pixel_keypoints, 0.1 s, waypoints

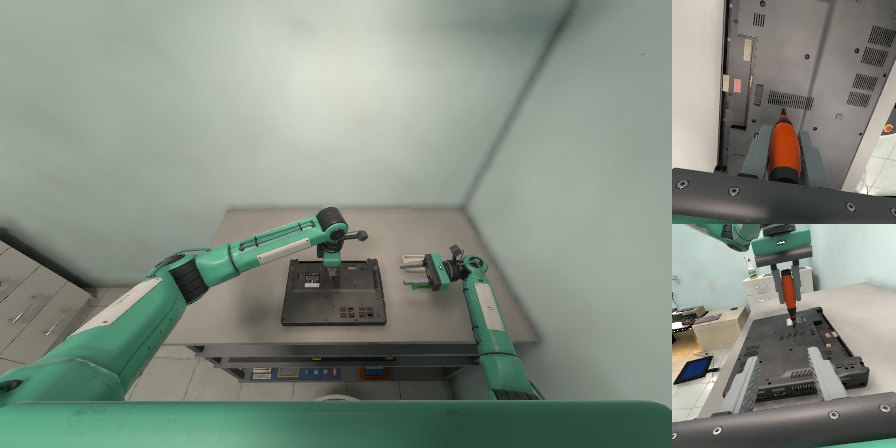R 227 163 732, -99 9 8, -1 -72 69, 50. L -12 145 740, 0 69 72, 1 72 -69, 26. Base. Head 0 46. Camera 759, 0 -69 -72

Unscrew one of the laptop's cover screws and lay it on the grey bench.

R606569501 L495532505495569517494561492 B500500500 E503500
